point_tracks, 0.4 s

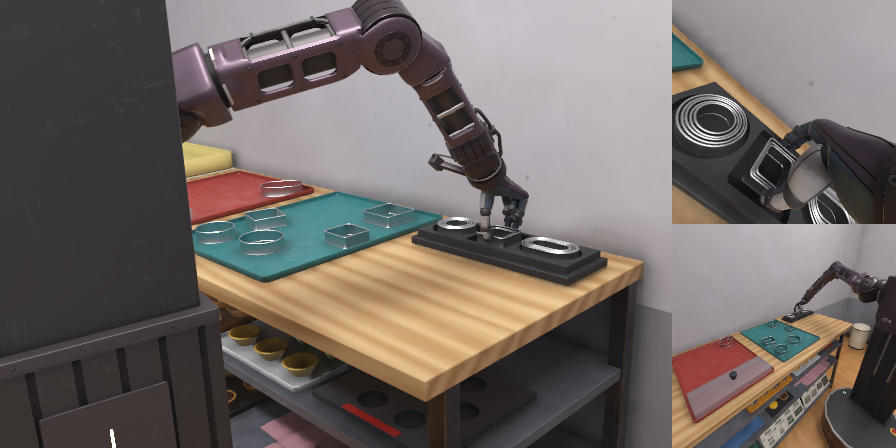R 287 11 1231, 5 95 31, 76 -24 61, 55, tips 13 7 104, 20 74 105, 5 74 105, -8 36 47, -18 35 43. Base. Camera 428, -5 -96 -29
0: (499.4, 162.8, 1.194)
1: (484.8, 234.6, 1.208)
2: (510.9, 224.1, 1.254)
3: (0.013, 0.007, 0.104)
4: (0.020, 0.074, 0.105)
5: (0.005, 0.074, 0.105)
6: (-0.008, 0.036, 0.047)
7: (-0.018, 0.035, 0.043)
base: (0.000, 0.000, 0.000)

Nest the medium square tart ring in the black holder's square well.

0: (498.6, 163.6, 1.196)
1: (486.8, 234.3, 1.215)
2: (507.8, 225.9, 1.251)
3: (0.013, 0.020, 0.103)
4: (0.020, 0.067, 0.105)
5: (0.005, 0.068, 0.104)
6: (-0.008, 0.035, 0.047)
